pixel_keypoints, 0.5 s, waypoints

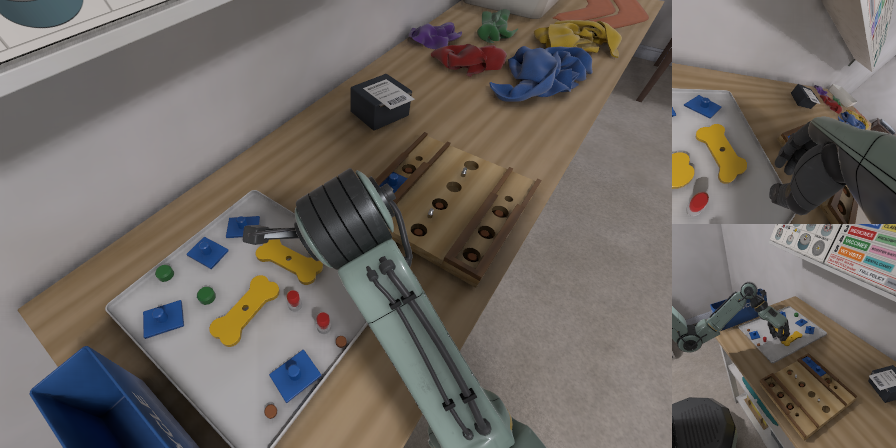R 15 40 569, 3 62 79, 17 -78 61, 24, tips 19 35 149, 30 78 150, 9 78 150, -13 49 80. Base. Camera 573, -3 -63 -78

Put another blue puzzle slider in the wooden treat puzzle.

R439641305450724331456669346t500500500i500500500m500500500r500500500 B500500500
